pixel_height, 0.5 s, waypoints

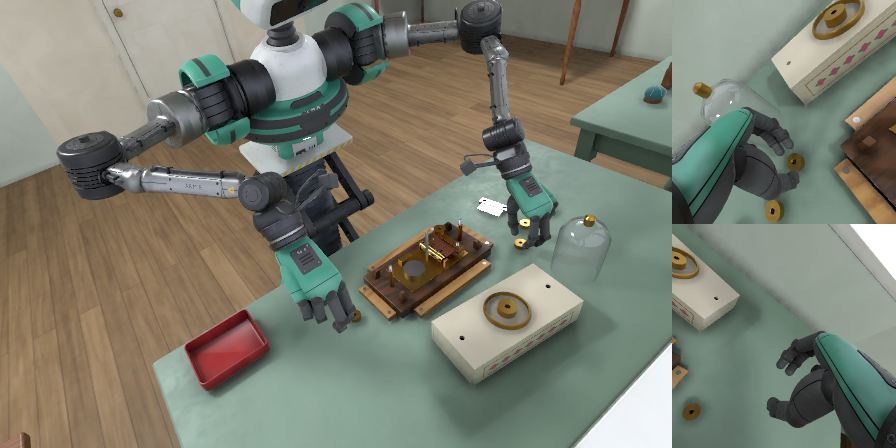R -93 525 408, -1 100 0, 57 0 -82, 38, tips 15 20 124, 23 74 125, 6 73 125, -10 40 66, -21 39 59. L 300 642 641, 0 100 1, -42 -1 91, 27, tips 13 -24 125, 24 -67 125, 6 -66 125, -10 -42 57, -22 -42 52. Base. Camera 674, -11 64 76, 99 16 0

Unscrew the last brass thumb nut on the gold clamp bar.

R331309149t500500500i500500500m500500500r500500500l500500500 L489216091500538500504t501501500i500496500m500496500r500502509l501503508 B500500500
